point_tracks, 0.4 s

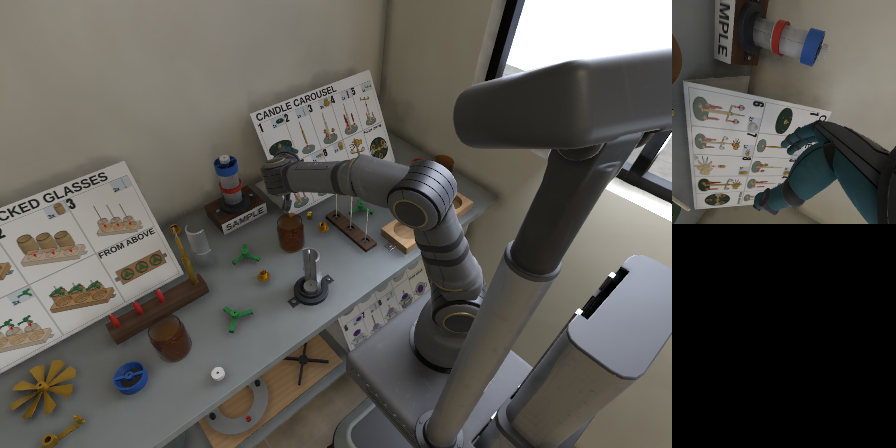R -81 -157 1025, 60 -11 79, -72 -51 48, 64, tips 13 1 104, 18 78 106, 3 77 106. Base. Camera 816, 0 -71 -71
0: (267.4, 159.4, 0.930)
1: (314.2, 167.6, 1.005)
2: (291.4, 153.1, 1.045)
3: (0.013, 0.001, 0.104)
4: (0.018, 0.078, 0.106)
5: (0.003, 0.077, 0.106)
base: (0.000, 0.000, 0.000)

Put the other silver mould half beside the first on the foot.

0: (232.6, 164.9, 0.882)
1: (276.9, 182.4, 0.975)
2: (250.8, 169.6, 1.009)
4: (0.017, 0.078, 0.105)
5: (0.003, 0.078, 0.105)
